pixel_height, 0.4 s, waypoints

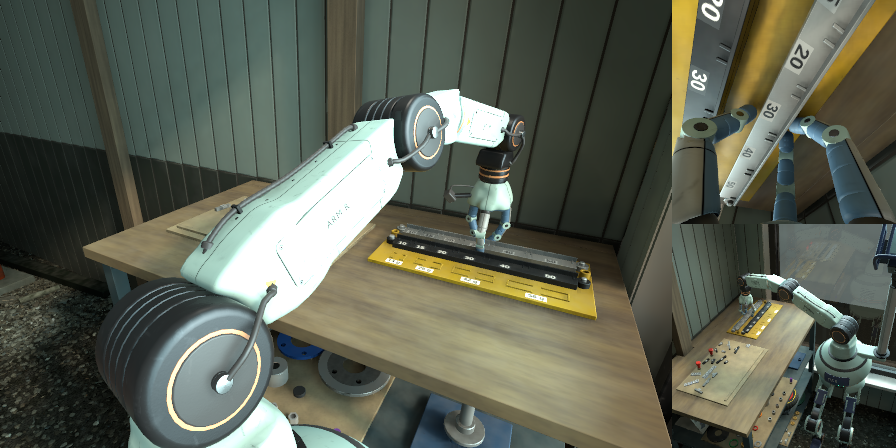R 345 383 791, 5 100 5, 50 -7 86, 30, tips 0 -43 147, 11 8 147, -9 9 147. Base. Camera 414, 0 40 92, 100 0 0

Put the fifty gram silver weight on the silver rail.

R483238035500500500534t500499499i522511500m476511499 B500500500
